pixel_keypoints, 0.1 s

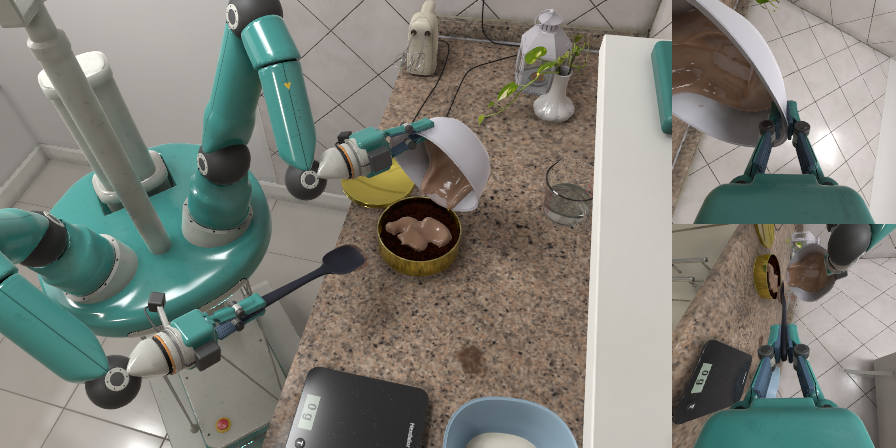R -131 132 917, 75 -36 56, 13 -75 -65, 7. L 158 -169 1022, 90 -40 19, -24 -80 -54, 6. Camera 989, -9 -62 -78

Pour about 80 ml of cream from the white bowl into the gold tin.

R351675500417628498418616502 L528395500586350501588364498
